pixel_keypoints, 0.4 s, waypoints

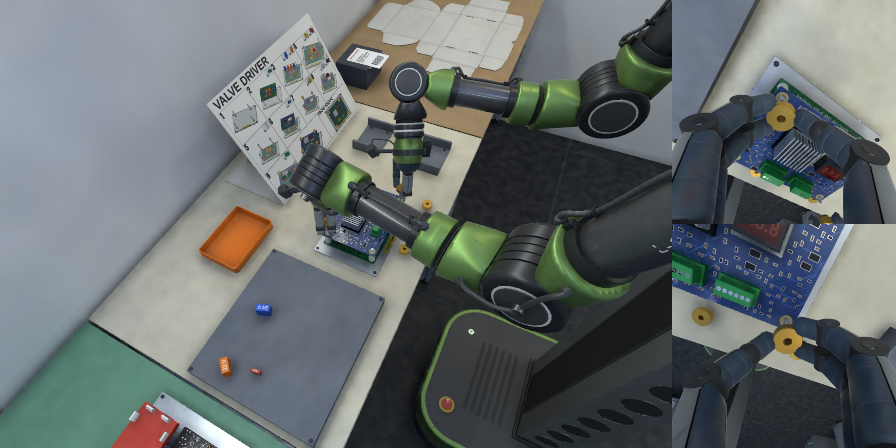R 152 -82 901, 5 58 81, -2 -81 58, 13, tips 0 -15 145, 12 16 146, -12 15 146. L -21 -8 857, 5 58 81, -6 -81 59, 13, tips 0 16 144, 12 -15 146, -12 -14 146. Base. Camera 766, -5 -58 -81

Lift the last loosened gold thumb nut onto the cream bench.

R588410479580471486582462476t500516494i500486495m500488496 L515457469517505469516516478t500484493i500512495m500513494 B500500500
